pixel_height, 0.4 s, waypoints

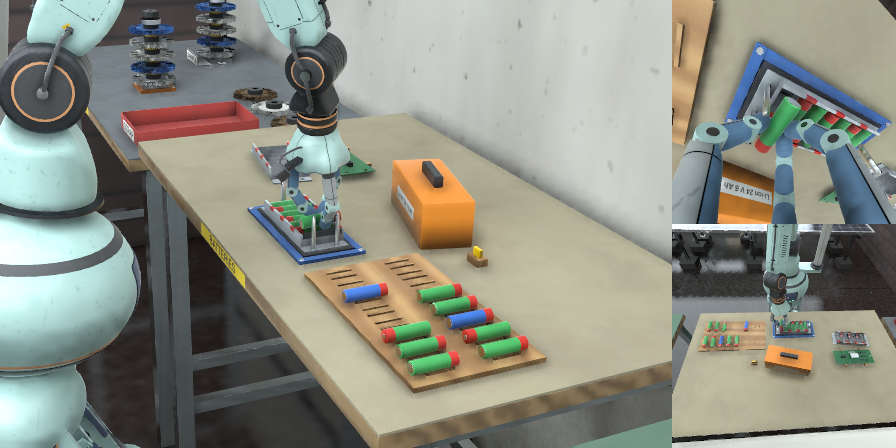R -14 572 1395, 3 98 18, -41 -16 90, 11, tips 0 -24 147, 6 5 146, -7 4 146. Base. Camera 629, 1 39 92, 100 -2 0

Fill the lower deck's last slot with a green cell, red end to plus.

R315218046500498500489t500516494i493488493m505491495
